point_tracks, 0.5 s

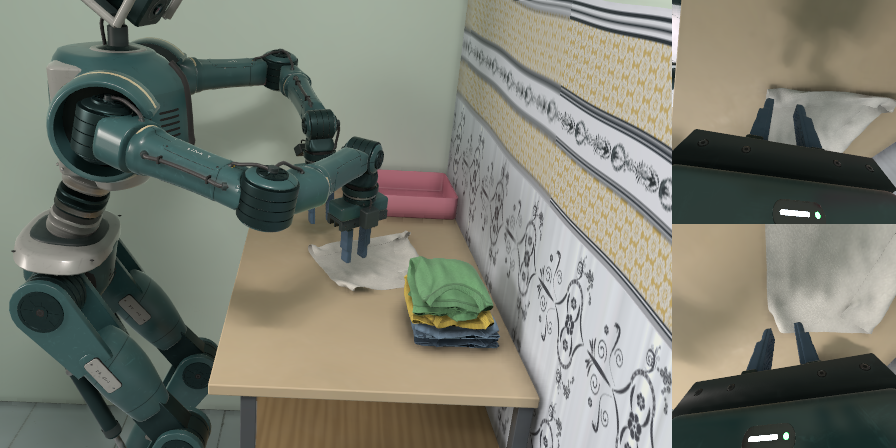R 36 58 1414, -6 88 47, 80 -23 55, 29. L -35 -16 1585, 0 93 38, 95 -12 28, 29. Base. Camera 646, 6 -93 -37
0: (358.2, 197.6, 1.358)
1: (343.4, 255.4, 1.400)
2: (363.1, 249.0, 1.427)
10: (319.0, 163.7, 1.539)
11: (329.9, 214.3, 1.592)
12: (308.8, 216.8, 1.578)
base: (0.000, 0.000, 0.000)

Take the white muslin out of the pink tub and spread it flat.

0: (356.8, 202.8, 1.366)
1: (341.9, 260.4, 1.407)
2: (361.0, 253.8, 1.435)
10: (313.7, 171.6, 1.531)
11: (324.7, 222.1, 1.585)
12: (303.6, 224.8, 1.570)
